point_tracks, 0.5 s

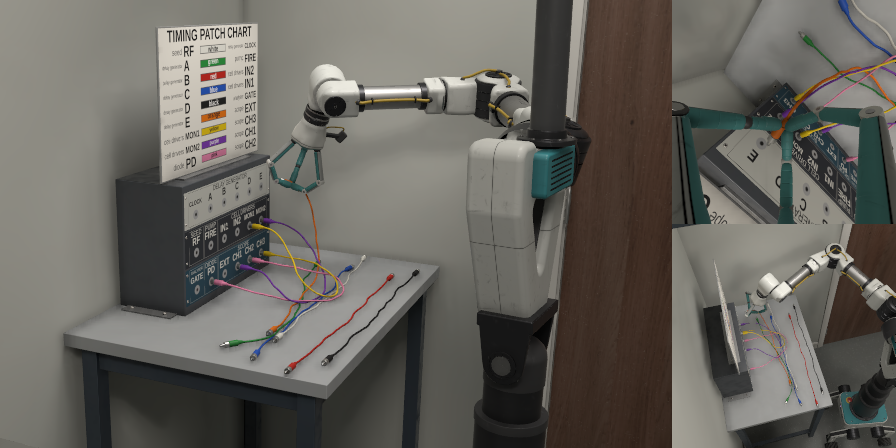R -115 -72 2039, -34 80 49, -13 48 -87, 4, tips 0 -10 163, 5 5 166, -4 7 166. Base. Camera 656, 2 -97 -26
0: (302.6, 150.0, 1.980)
1: (287.4, 190.4, 2.049)
2: (285.6, 194.9, 2.029)
3: (0.000, -0.010, 0.163)
4: (0.005, 0.005, 0.166)
5: (-0.004, 0.007, 0.166)
base: (0.000, 0.000, 0.000)

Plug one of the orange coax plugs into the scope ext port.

0: (292.1, 161.4, 1.995)
1: (277.0, 199.9, 2.069)
2: (274.4, 206.6, 2.039)
3: (0.000, 0.006, 0.156)
4: (-0.013, -0.012, 0.147)
5: (0.012, -0.012, 0.148)
